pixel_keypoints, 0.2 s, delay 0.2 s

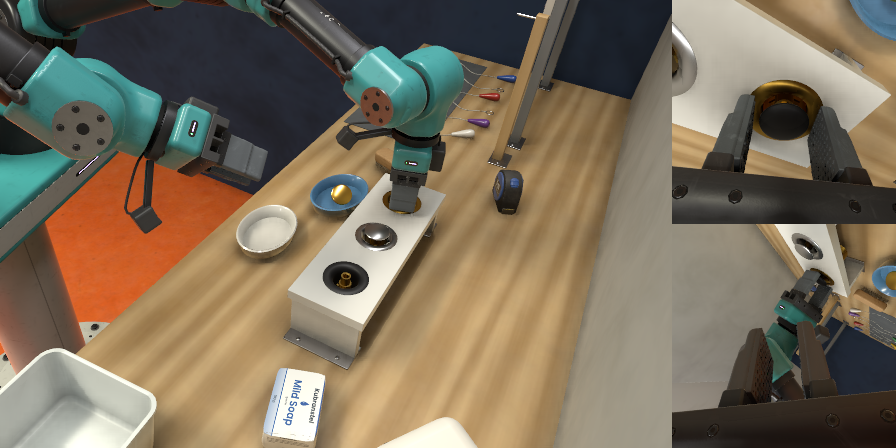R -106 -71 673, 83 31 47, -52 9 85, 24. L 107 -50 873, -8 76 64, 16 -62 77, 46. Camera 612, 8 -76 -64

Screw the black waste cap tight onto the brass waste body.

L579352500562437495570467507
